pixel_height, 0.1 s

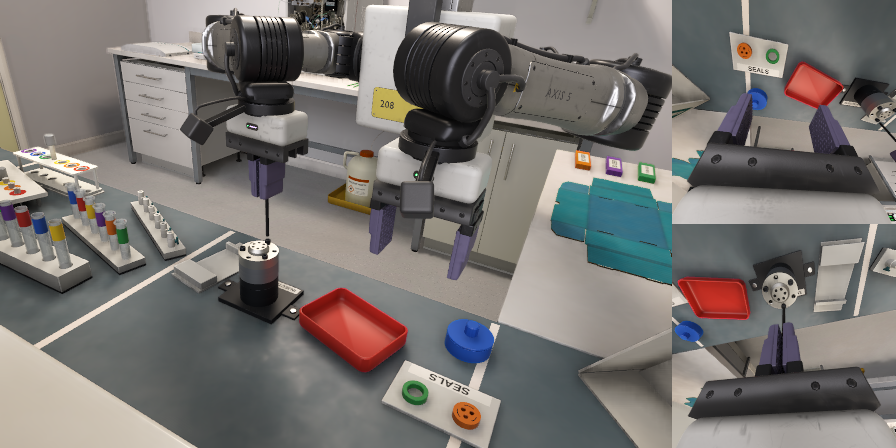R -78 237 561, 0 100 0, -84 0 54, 3. L 100 225 393, 0 100 0, -87 0 49, 72. Base. Camera 414, 3 46 89, 100 -6 0

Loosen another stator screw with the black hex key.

R266181183500512500497 L418247189 B500500500
